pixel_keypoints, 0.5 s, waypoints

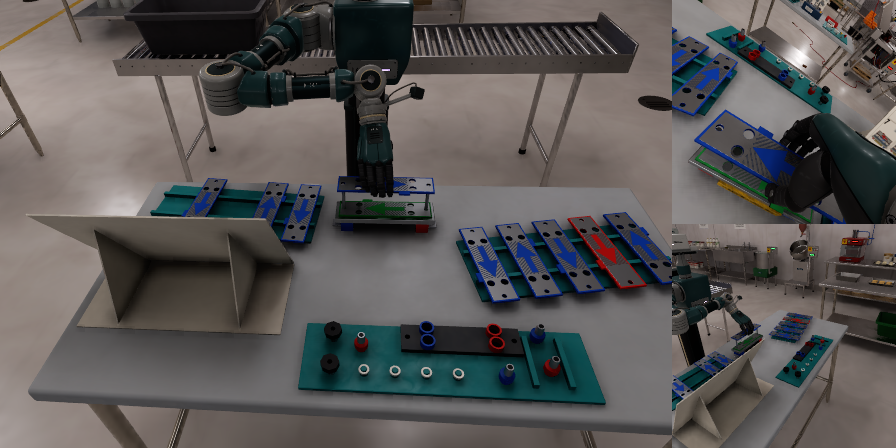R 116 -94 1051, 17 74 65, -4 66 -75, 50, tips 15 15 124, 21 80 125, 4 80 125, -13 80 121, -27 76 109. Base. Camera 751, -4 -75 -66

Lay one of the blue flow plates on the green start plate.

R544376507549432501550453512t501525495i500486498m500493499r500497500l500500500 B500500500
